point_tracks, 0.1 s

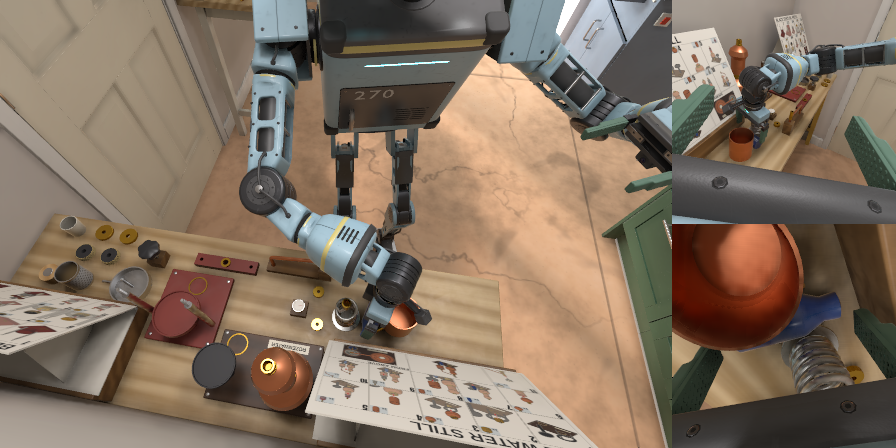R 94 209 841, -12 53 84, -41 75 -53, 110. L 462 -110 593, -96 26 -1, -23 -82 52, 110. Base. Camera 900, -1 -49 -87
0: (386.9, 292.7, 0.740)
1: (383.8, 287.9, 0.876)
2: (364.6, 335.9, 0.807)
10: (679.2, 138.6, 0.594)
11: (587.6, 130.6, 0.626)
12: (637.4, 187.0, 0.559)
base: (0.000, 0.000, 0.000)

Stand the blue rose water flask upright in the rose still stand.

0: (386.3, 293.9, 0.745)
1: (383.3, 288.8, 0.880)
2: (364.1, 336.6, 0.812)
10: (679.3, 138.6, 0.594)
11: (587.7, 130.6, 0.626)
12: (637.4, 187.1, 0.559)
